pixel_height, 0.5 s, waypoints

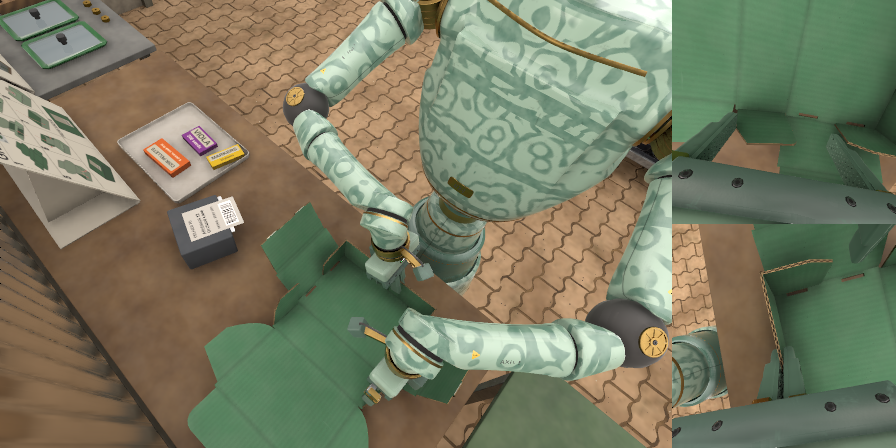R 178 716 289, 27 94 -21, -66 2 -75, 3. L 145 700 115, -1 100 -2, 68 2 73, 110. Base. Camera 773, 6 85 52, 100 -7 0

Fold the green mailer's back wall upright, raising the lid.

R395285054499502501498 L402353087501500499481 B500500500
